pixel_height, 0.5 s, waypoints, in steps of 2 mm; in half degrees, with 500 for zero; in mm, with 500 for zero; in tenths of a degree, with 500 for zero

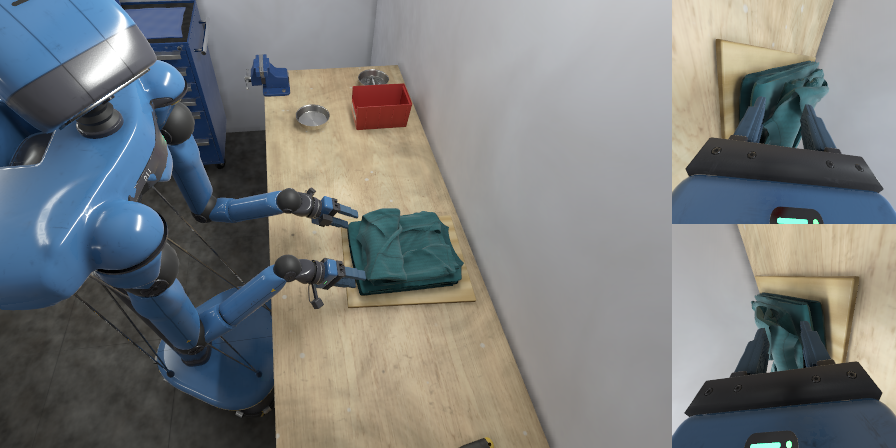R 88 1012 525, 88 47 11, -47 88 -2, 45. L 73 1016 751, 87 50 7, 49 -87 8, 51. Base. Camera 1991, 2 81 58, 100 -3 0

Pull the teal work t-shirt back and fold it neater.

R371277489500500500508 L366217486500499500504 B500500500
